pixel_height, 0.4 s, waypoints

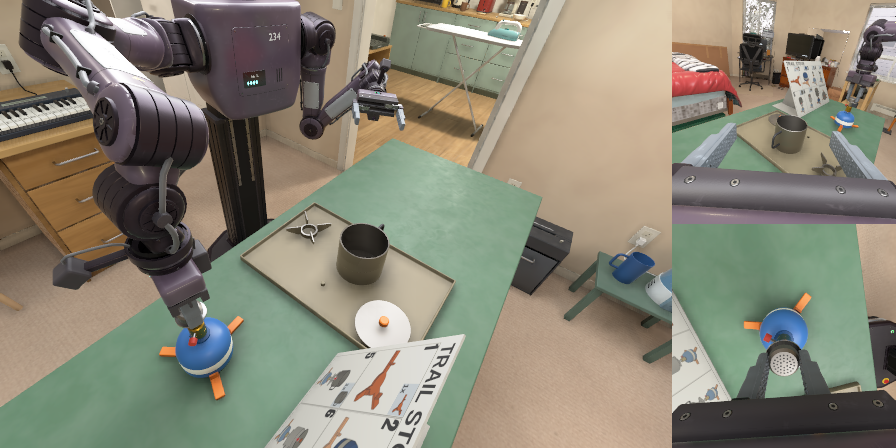R -186 420 248, -1 100 0, -65 0 76, 34. L 144 327 764, 2 14 -99, -100 -6 -3, 110. Base. Camera 575, 6 67 74, 100 -9 0

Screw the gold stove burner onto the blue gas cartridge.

R188309153499598499466 L379121247500500500500 B500500500
